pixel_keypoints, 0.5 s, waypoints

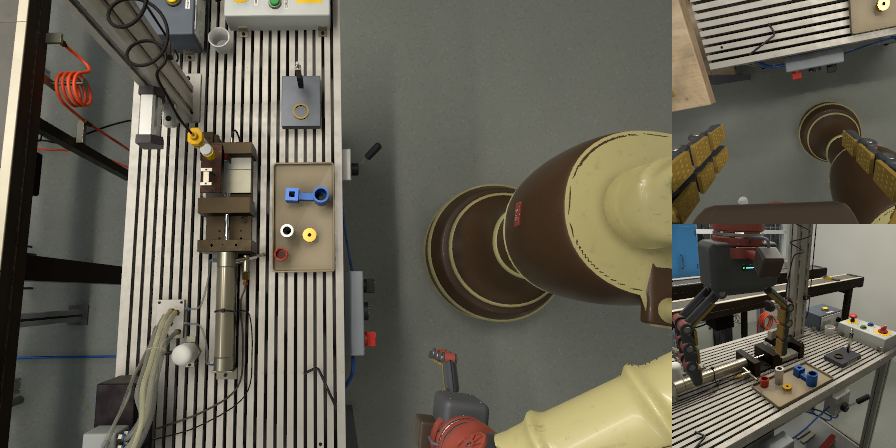R 141 271 658, 0 15 99, 13 -98 15, 131. Camera 985, 0 -15 -99

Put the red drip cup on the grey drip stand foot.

R554718589547741581543656566
